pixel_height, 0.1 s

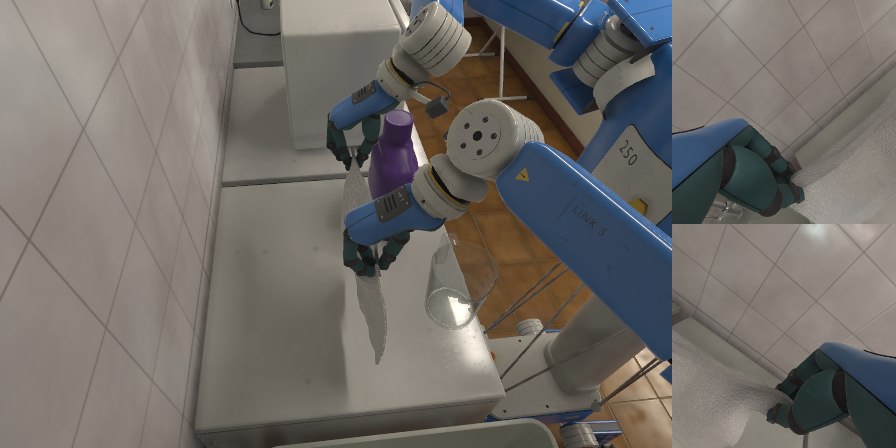R 25 453 539, -1 100 -3, -100 -1 2, 0, tips 14 38 125, 22 51 126, 5 53 126. L 46 446 324, 0 100 0, 99 0 13, 1, tips 16 -33 125, 21 -48 125, 6 -50 125. Base. Camera 763, 0 75 66, 100 0 0

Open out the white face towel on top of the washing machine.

R352157309503496499500t505534483i496477488m500488493 L373264309500504500499t504465485i497523488m499512494 B500500500
